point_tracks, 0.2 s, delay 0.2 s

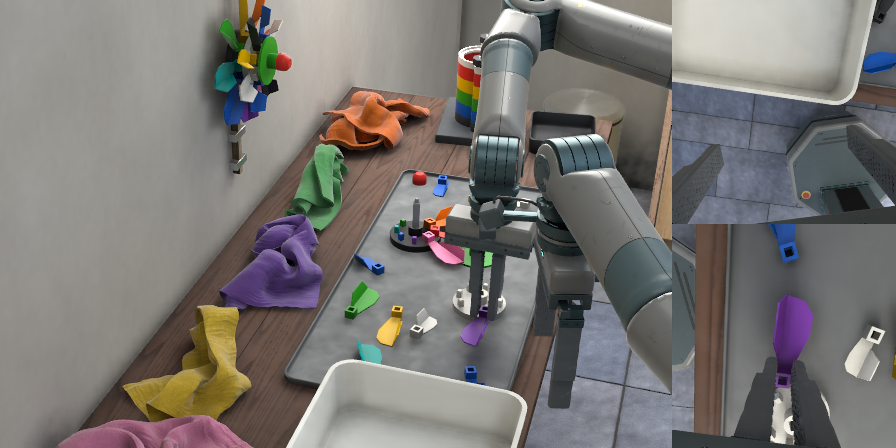R 231 132 1745, 0 86 51, -93 -18 31, 15. L 258 163 1341, 0 86 51, 3 -51 86, 128. Camera 1048, 0 -86 -51
0: (488.6, 242.3, 1.684)
1: (494.0, 310.2, 1.740)
2: (472.1, 305.5, 1.750)
10: (560.3, 275.5, 1.280)
11: (542.0, 323.4, 1.405)
12: (559.1, 399.2, 1.277)

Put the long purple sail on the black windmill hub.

0: (451.8, 193.5, 1.763)
1: (454.0, 258.7, 1.822)
2: (441.8, 257.1, 1.826)
10: (560.5, 274.8, 1.281)
11: (542.1, 322.9, 1.405)
12: (559.2, 398.5, 1.278)
